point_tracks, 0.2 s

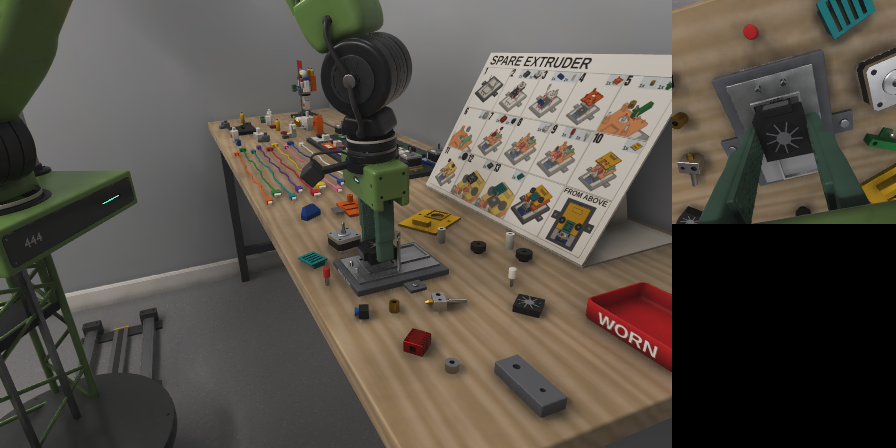R 59 39 638, 9 90 43, -34 -38 86, 39. Base. Camera 317, -7 -92 -38
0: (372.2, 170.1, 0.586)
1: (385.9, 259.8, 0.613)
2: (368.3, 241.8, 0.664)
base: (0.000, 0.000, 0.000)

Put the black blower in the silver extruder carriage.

0: (372.1, 173.7, 0.588)
1: (385.0, 262.5, 0.616)
2: (368.9, 245.4, 0.664)
